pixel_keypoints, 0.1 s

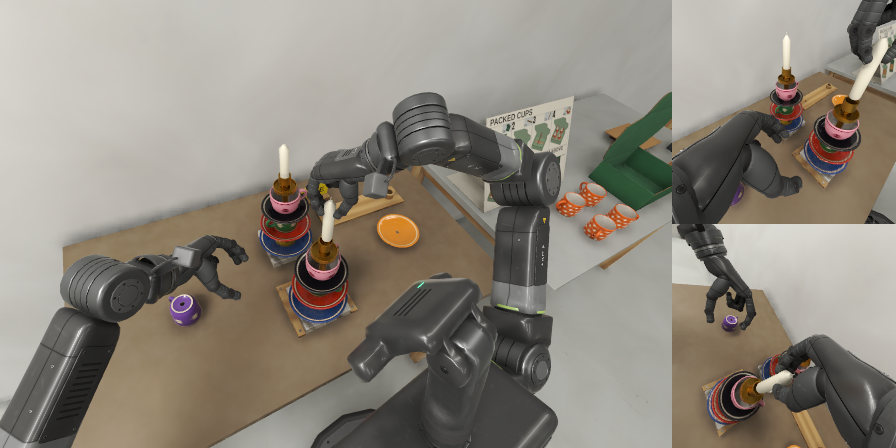R -10 -25 579, -10 64 76, -89 -40 22, 13, tips 15 33 124, 24 60 125, 7 62 125, -10 43 56, -22 42 51. L -181 94 600, 49 52 70, 9 77 -64, 60, tips 15 -9 124, 24 -84 126, 7 -84 125, -10 -41 66, -21 -39 59. Base. Camera 786, 10 -64 -76

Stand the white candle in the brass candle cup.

R502403517499486516488479511t501516495i499494497m500490496r500500500l500500500 L348528501398604500403548500t500501500i500501500m500500500r500500500l501501499 B500500500
